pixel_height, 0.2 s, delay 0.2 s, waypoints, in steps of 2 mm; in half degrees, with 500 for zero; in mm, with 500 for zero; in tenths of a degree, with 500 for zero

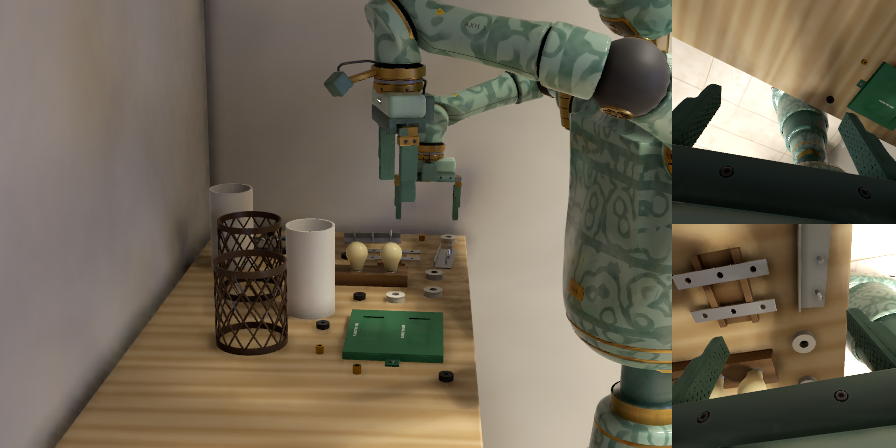R 195 579 2083, -1 100 -7, 100 1 -3, 110. L 79 313 1286, 0 100 0, -16 0 99, 110. Base. Camera 1593, 0 28 96, 100 0 0

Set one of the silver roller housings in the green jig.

R439210506506515498500 L395181640 B500500499
